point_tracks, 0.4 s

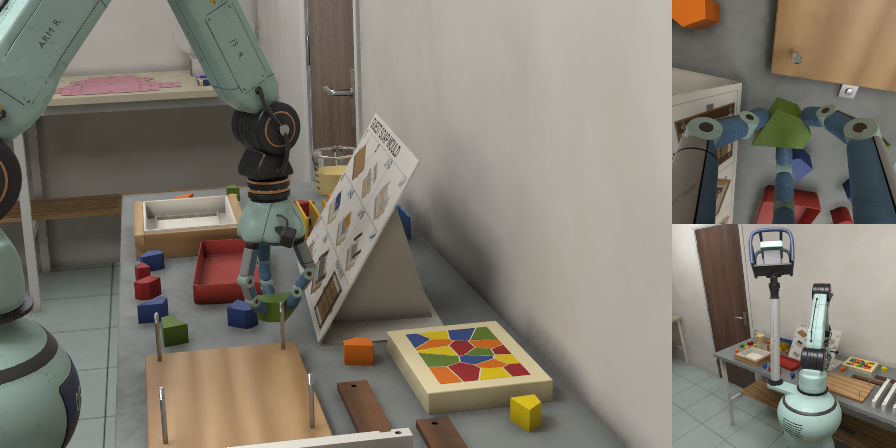R -88 107 1587, 3 97 26, -98 -2 20, 36, tips 0 -25 146, 23 14 147, -22 13 147. Base. Camera 586, -3 -96 -26
0: (269.4, 216.9, 1.556)
1: (292.4, 298.4, 1.582)
2: (254.7, 297.1, 1.593)
3: (0.000, -0.025, 0.146)
4: (0.023, 0.014, 0.147)
5: (-0.022, 0.013, 0.147)
base: (0.000, 0.000, 0.000)

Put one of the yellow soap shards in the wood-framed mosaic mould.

0: (269.5, 214.4, 1.556)
1: (287.3, 295.8, 1.583)
2: (259.8, 294.8, 1.591)
3: (0.000, -0.017, 0.143)
4: (0.013, 0.008, 0.143)
5: (-0.013, 0.007, 0.143)
